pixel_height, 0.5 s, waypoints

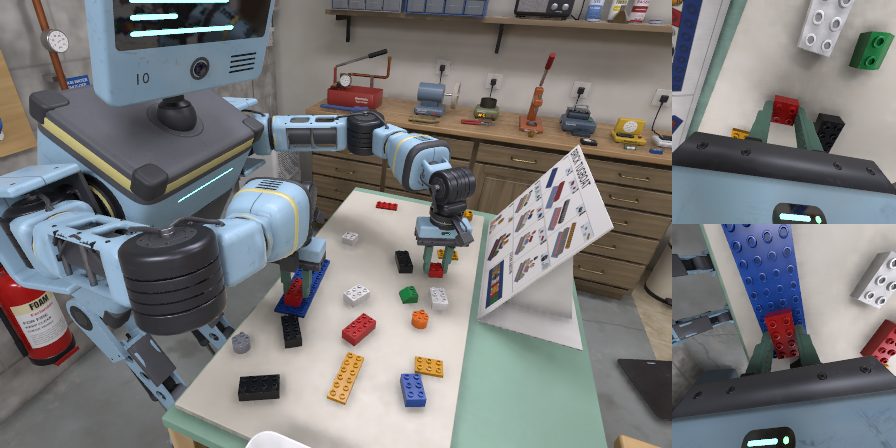R -66 530 612, 0 100 -1, 97 0 -26, 30. L 244 540 710, 0 100 0, -100 0 1, 30. Base. Camera 571, 1 52 85, 100 -3 0

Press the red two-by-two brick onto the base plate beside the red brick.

R296295021500500500470 L434266031500500500470
